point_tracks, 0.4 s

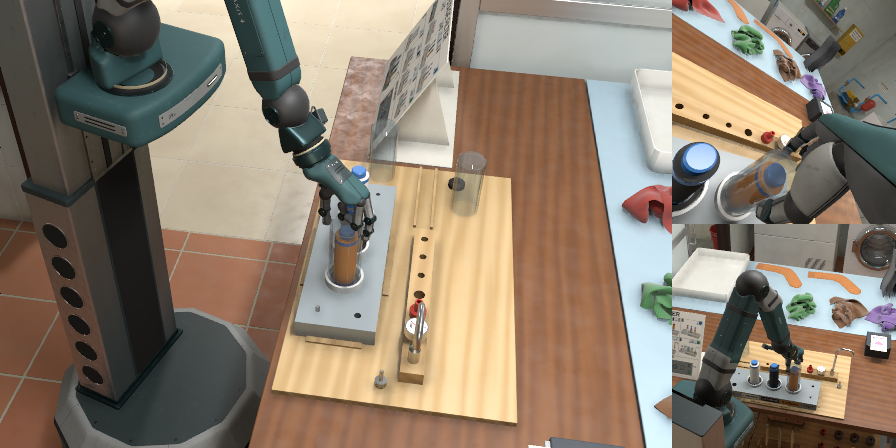R 16 4 1386, -3 75 66, 83 39 -40, 40, tips 13 11 124, 17 87 125, 6 45 69. Base. Camera 1096, 3 -75 -66
0: (347.3, 169.5, 1.307)
1: (330.0, 218.4, 1.398)
2: (359.0, 232.1, 1.374)
3: (0.013, 0.011, 0.124)
4: (0.017, 0.087, 0.125)
5: (0.006, 0.045, 0.069)
base: (0.000, 0.000, 0.000)

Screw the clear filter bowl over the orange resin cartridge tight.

0: (347.5, 169.5, 1.307)
1: (335.1, 220.8, 1.394)
2: (353.8, 229.7, 1.378)
3: (-0.005, 0.027, 0.124)
4: (0.035, 0.070, 0.125)
